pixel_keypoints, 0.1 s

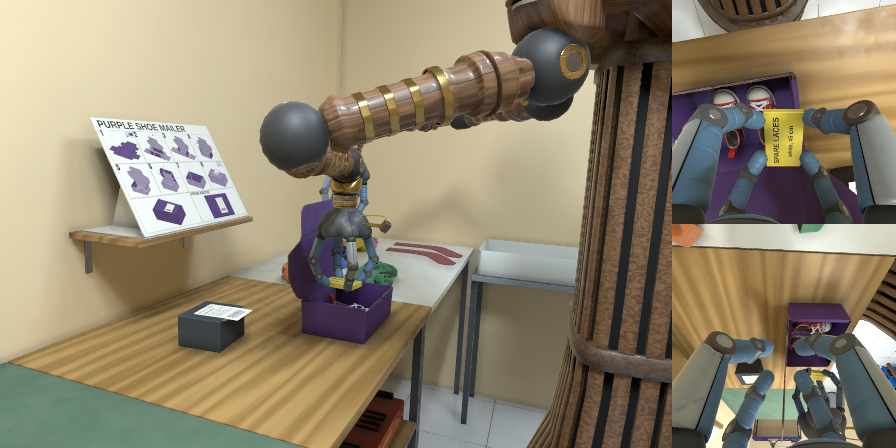R 18 -33 1495, -16 97 -20, 44 -11 -89, 46, tips 0 -33 179, 33 0 179, 0 32 179, -32 0 179. L 17 136 1223, -3 99 15, 25 15 -96, 67, tips 0 44 177, 42 -3 177, 2 -43 177, -42 2 177. Base. Camera 471, 3 -99 -16

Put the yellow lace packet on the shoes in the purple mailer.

R511426500501484497509480503t500500500i500500500m500500500r500500500 L511509539515583547505572531t500491497i489511496m489511496r509489497 B500500500
